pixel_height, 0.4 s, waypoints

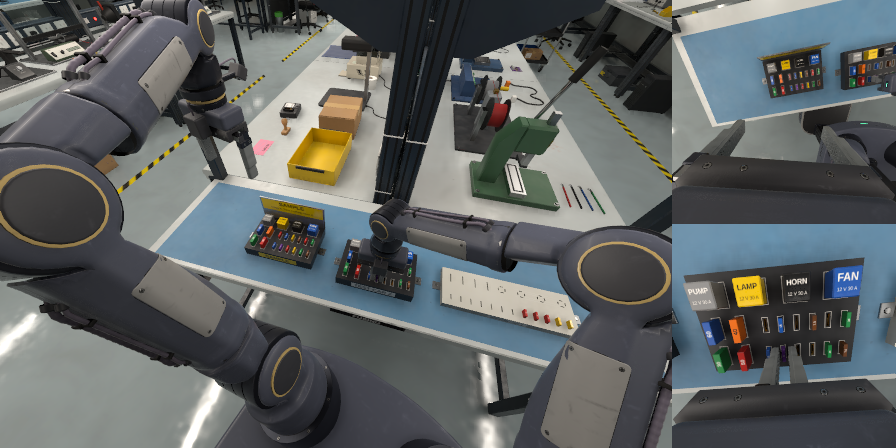R 111 603 337, 0 100 0, 96 0 -27, 12. L -218 313 438, 0 100 0, 85 0 -52, 110. Base. Camera 650, 0 76 65, 100 0 0

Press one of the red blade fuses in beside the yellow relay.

R398272086500500500500 L230161337500500500500 B500500500
